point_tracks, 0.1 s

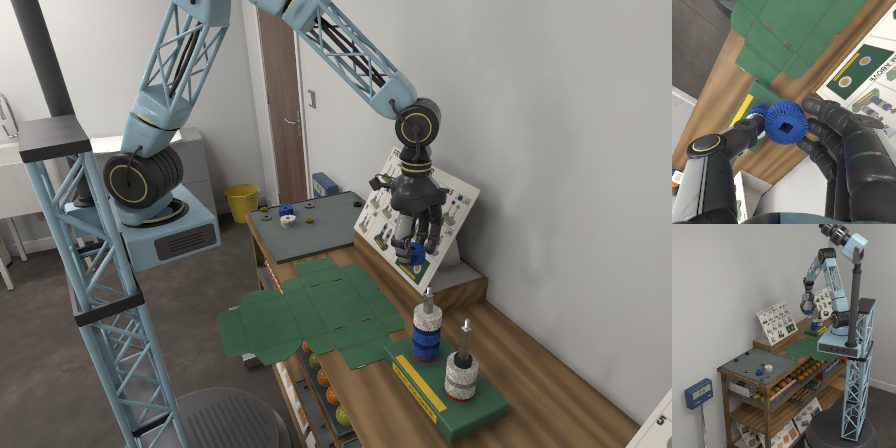R 168 53 930, 4 89 46, 55 -40 73, 52, tips 0 -36 176, 30 30 177, 0 39 179, -30 30 177. Base. Camera 740, -5 -89 -45
0: (413.8, 197.2, 0.875)
1: (404.3, 254.6, 0.903)
2: (417.9, 240.0, 0.956)
3: (0.000, -0.036, 0.176)
4: (0.030, 0.030, 0.177)
5: (0.000, 0.039, 0.179)
6: (-0.030, 0.030, 0.177)
base: (0.000, 0.000, 0.000)

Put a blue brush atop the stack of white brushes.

0: (427.9, 202.7, 0.824)
1: (418.9, 261.8, 0.857)
2: (429.7, 249.4, 0.899)
3: (0.000, -0.032, 0.175)
5: (0.000, 0.030, 0.177)
